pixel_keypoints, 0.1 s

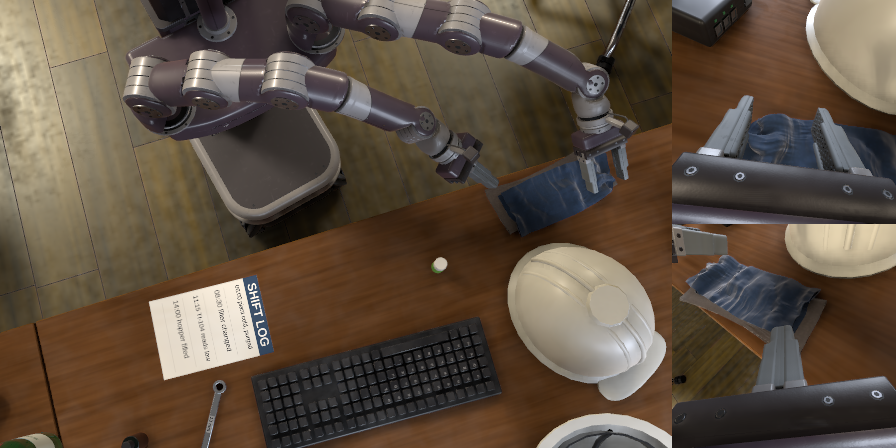R 328 -90 1397, 76 48 44, -45 88 -17, 0. L 576 -94 1396, 34 85 40, -91 40 -8, 62. Camera 1418, -1 -21 -98

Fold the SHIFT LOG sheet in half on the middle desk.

R614392499655428500649444499 L758356499
